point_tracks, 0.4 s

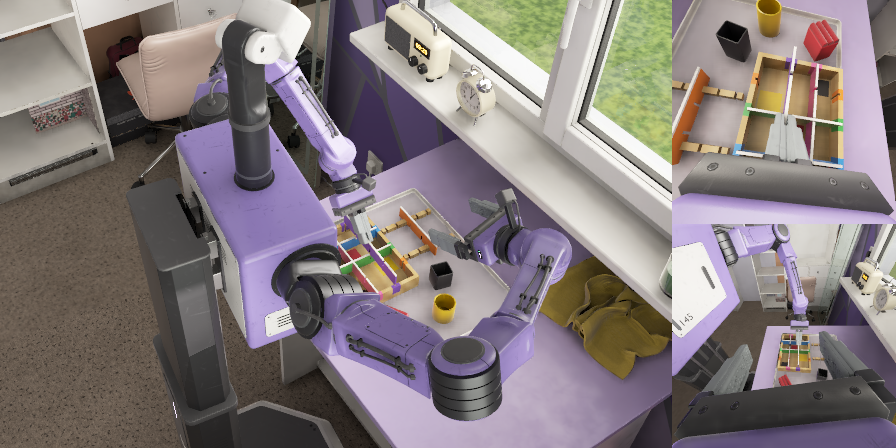R 219 -5 1502, -58 -28 76, 75 -54 37, 94. L 70 33 1967, 32 93 18, -86 37 -36, 3. Base. Camera 2276, 1 -68 -73
0: (503.7, 240.0, 1.410)
1: (433.0, 237.7, 1.481)
2: (476.7, 203.8, 1.523)
10: (348.2, 189.8, 1.945)
11: (360.3, 238.6, 1.963)
12: (368.5, 235.0, 1.971)
base: (0.000, 0.000, 0.000)

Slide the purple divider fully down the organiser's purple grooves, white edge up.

0: (503.7, 240.0, 1.411)
1: (433.1, 237.7, 1.481)
2: (476.7, 203.8, 1.523)
10: (348.4, 192.8, 1.953)
11: (361.2, 241.2, 1.970)
12: (368.3, 238.0, 1.977)
